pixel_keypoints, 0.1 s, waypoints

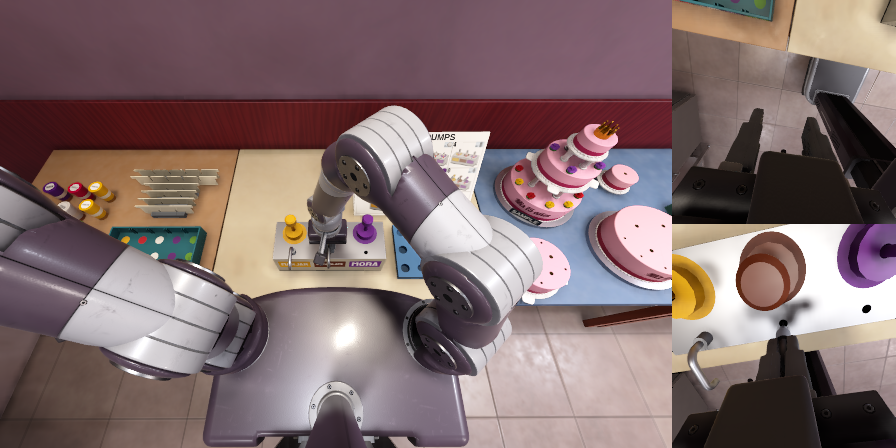R -21 65 768, 1 47 88, 100 -1 0, 8. L -415 145 557, 1 47 88, 100 -1 0, 45. Base. Head 0 62. Camera 880, 0 -47 -88

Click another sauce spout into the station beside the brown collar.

R490505512489534510495534510 L252577499315603500284603500 B499501500 E503500
